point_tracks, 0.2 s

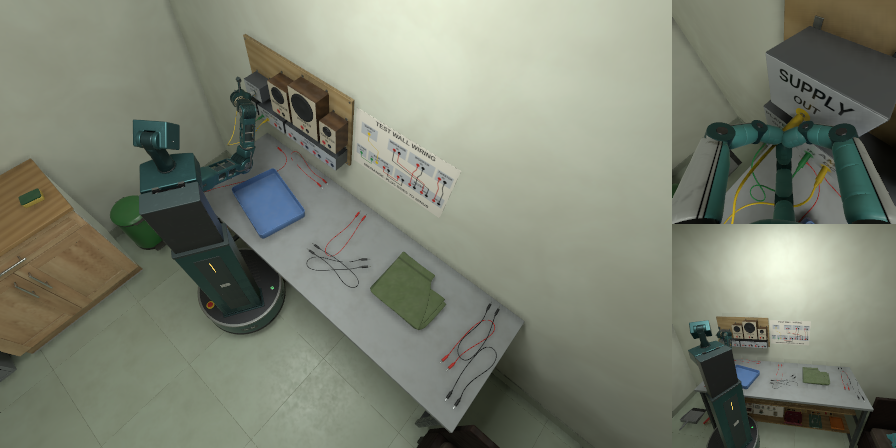R -446 -640 1801, 6 -43 90, 86 47 17, 0, tips 0 -10 138, 5 3 134, -8 5 138. Base. Camera 1620, 0 -52 -86
0: (239.8, 99.1, 1.692)
1: (245.1, 95.4, 1.799)
2: (248.7, 97.5, 1.802)
3: (0.000, -0.010, 0.138)
4: (0.005, 0.003, 0.134)
5: (-0.008, 0.005, 0.138)
base: (0.000, 0.000, 0.000)

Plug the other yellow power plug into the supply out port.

0: (241.4, 98.5, 1.696)
1: (245.4, 94.0, 1.802)
2: (251.6, 97.6, 1.807)
3: (0.000, 0.010, 0.121)
4: (-0.015, -0.009, 0.114)
5: (0.018, -0.010, 0.111)
